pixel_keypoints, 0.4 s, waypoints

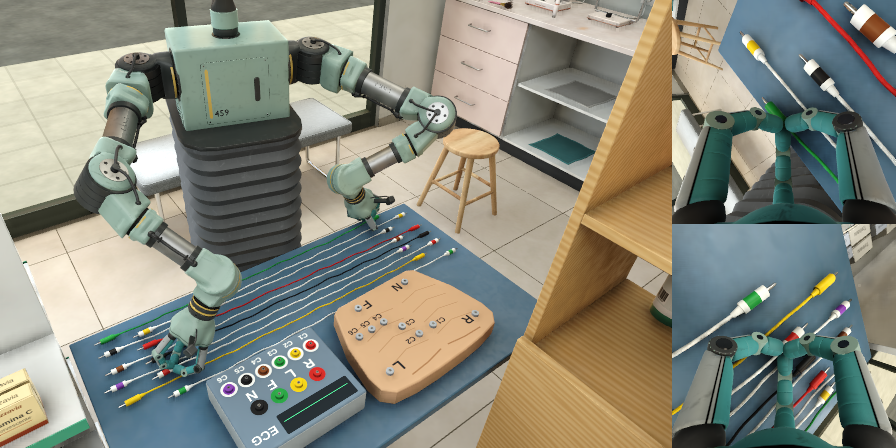R -346 306 1087, -48 84 25, -83 -52 18, 2, tips 0 -9 133, 7 4 130, -9 6 133. L 104 -13 1528, 34 43 83, 34 77 -54, 4, tips 0 10 132, 9 -5 130, -8 -6 132. Base. Camera 929, 4 -79 -61

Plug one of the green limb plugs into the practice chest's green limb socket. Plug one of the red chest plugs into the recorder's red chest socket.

R359631486339702486333696485t500506496i495498498m507494494 L521452486534484489532478486t500495497i496502498m507506494 B500500500
